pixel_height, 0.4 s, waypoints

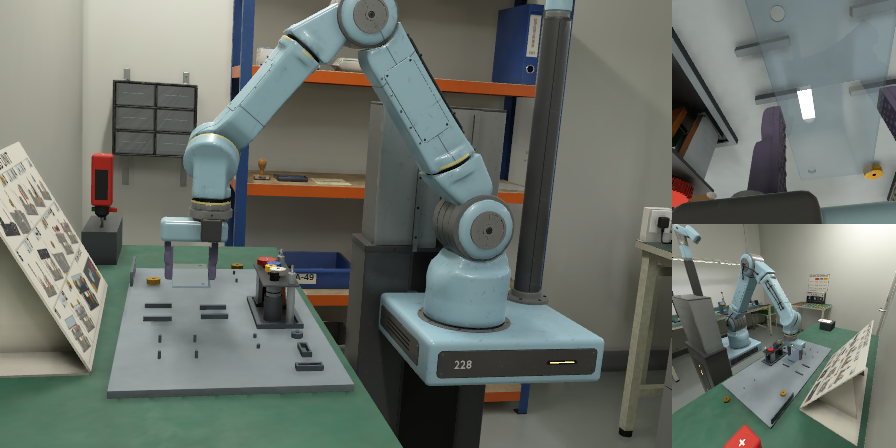R -191 301 1159, -1 100 0, -98 -1 -22, 57. Base. Camera 383, 1 18 98, 100 -6 0

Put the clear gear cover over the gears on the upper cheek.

R267239137500500499491 B500500500
